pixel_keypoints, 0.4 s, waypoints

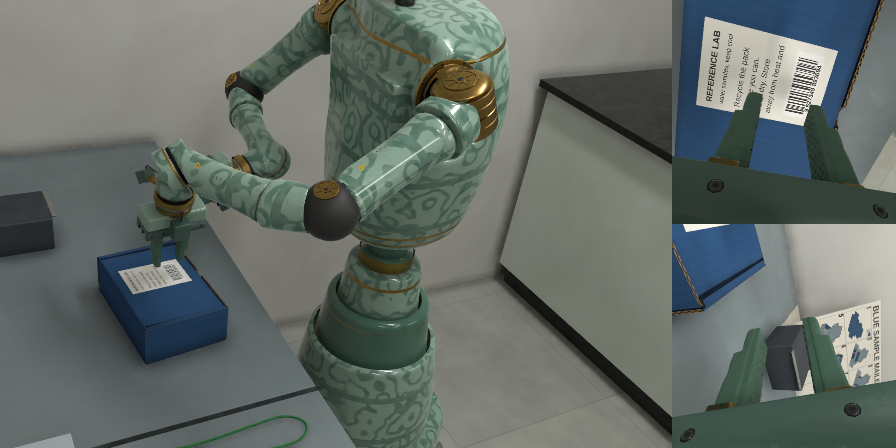R -312 -46 1525, -83 43 -35, -11 -75 -65, 30. L -307 59 1405, -21 75 63, 82 -21 53, 35. Base. Camera 945, 12 -84 -52

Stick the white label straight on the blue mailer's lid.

R396427500346478500340449500 L361461444370535449338547446 B500500500
